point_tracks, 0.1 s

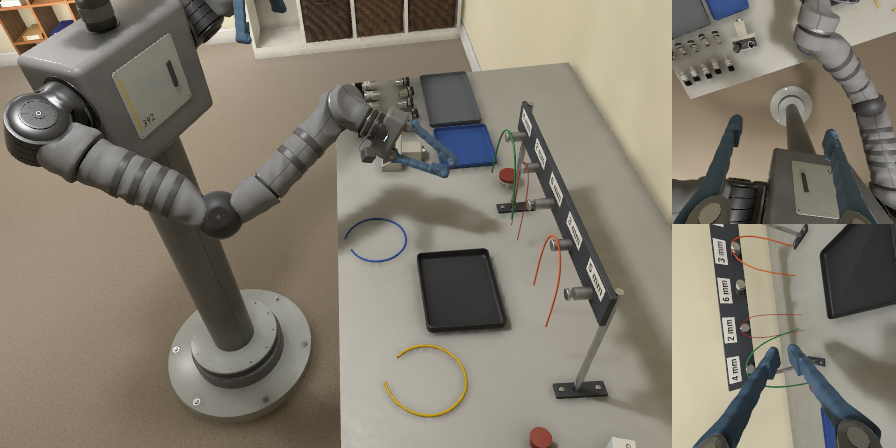R 231 -122 1110, 88 48 3, -39 67 64, 13. L -152 -413 1090, 10 69 71, -44 68 -59, 124. Camera 1752, -11 -69 -71
0: (395.5, 136.6, 1.106)
1: (450.1, 158.6, 1.100)
2: (441.8, 170.3, 1.120)
10: (247.6, -40.6, 1.005)
11: (241.5, 37.3, 1.048)
12: (278.2, 5.5, 1.133)

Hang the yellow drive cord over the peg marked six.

0: (390.1, 156.8, 1.063)
1: (440.0, 191.0, 1.068)
2: (429.9, 198.1, 1.094)
10: (247.5, -40.6, 1.004)
11: (241.5, 37.4, 1.048)
12: (278.2, 5.4, 1.133)
